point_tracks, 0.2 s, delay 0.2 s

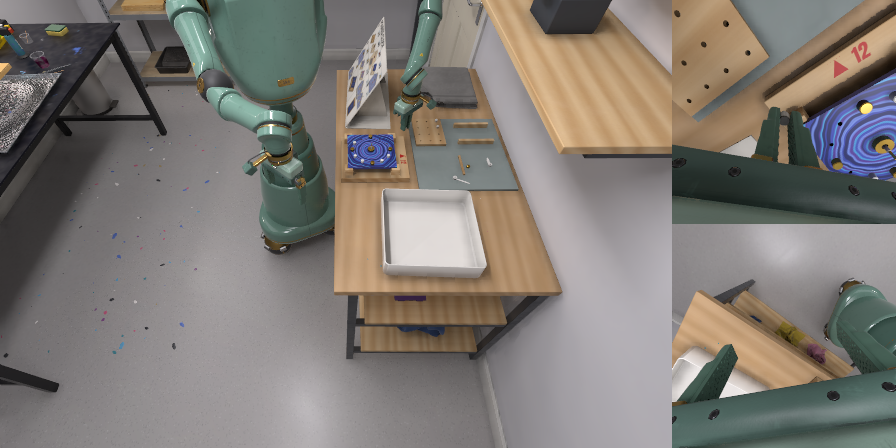R -137 -96 977, 1 58 81, -76 -52 38, 110. L 266 -377 1361, 2 57 82, -75 55 -37, 11. Base. Camera 1797, -2 -58 -82
0: (279.3, 156.1, 0.880)
1: (302.5, 199.7, 0.953)
2: (269.0, 177.1, 1.002)
10: (408.9, 98.1, 1.263)
11: (401.4, 126.9, 1.355)
12: (406.8, 123.3, 1.367)
base: (0.000, 0.000, 0.000)

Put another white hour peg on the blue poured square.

0: (279.3, 156.2, 0.880)
1: (302.5, 199.9, 0.953)
2: (269.1, 177.1, 1.002)
10: (383.3, 98.5, 1.253)
11: (376.8, 125.9, 1.350)
12: (383.4, 125.0, 1.353)
